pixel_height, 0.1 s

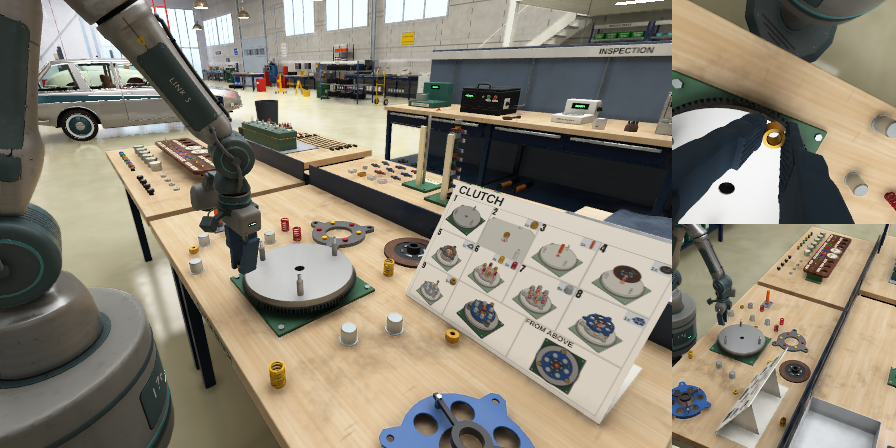R -214 396 657, -8 99 8, -69 -11 71, 20. Base. Camera 494, 0 42 91, 100 1 0

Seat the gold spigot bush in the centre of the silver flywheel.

R264255108499500500480
